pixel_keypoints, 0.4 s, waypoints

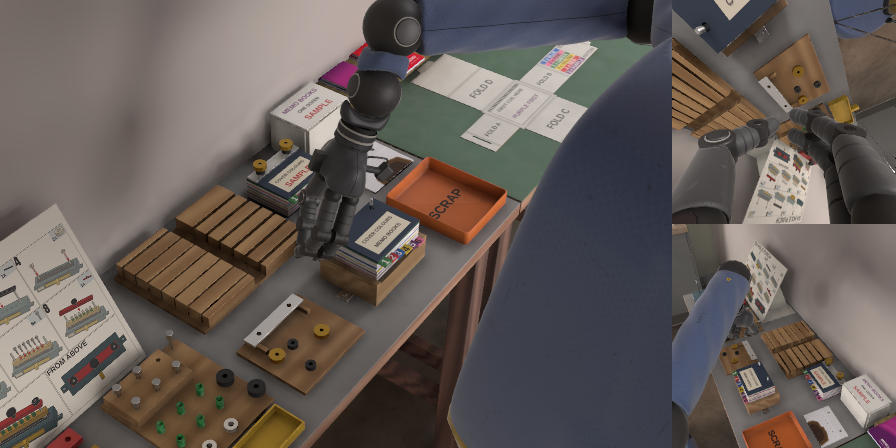R -42 28 1537, -37 83 41, 31 53 -79, 11, tips 0 -18 176, 15 16 178, -15 16 178. Base. Camera 2028, 0 -74 -67

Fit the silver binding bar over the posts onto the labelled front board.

R448442477435531488448547493t500500500i500500500m500500500
